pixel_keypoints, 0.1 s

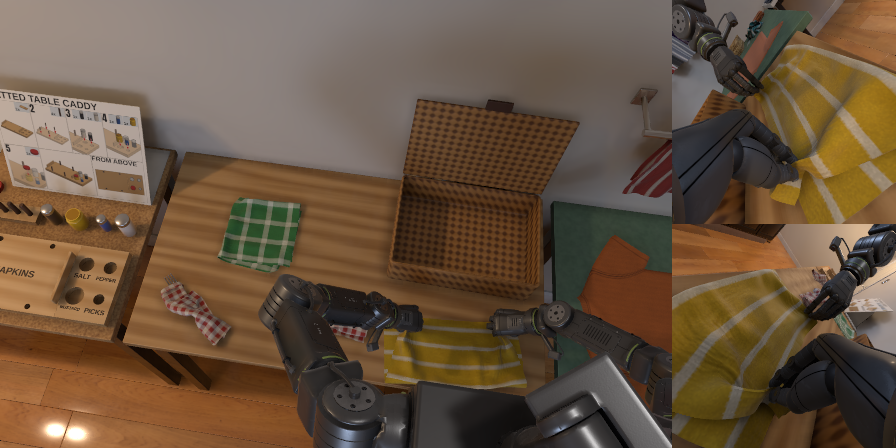R 410 274 1416, -4 30 95, -100 -6 -3, 0, tips 13 32 105, 19 42 106, 4 41 105, -11 38 102, -23 39 92. L 183 265 1420, 5 30 95, -100 -3 6, 0, tips 11 -31 105, 18 -42 106, 1 -42 106, -11 -38 103, -24 -40 92. Base. Camera 1420, 1 -45 -89

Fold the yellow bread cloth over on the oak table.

R673649508662658507654657507t504528486i497486493m501493497r500500500l500500500 L574642507566653506574653506t505469485i498517492m503509495r500499500l500499500
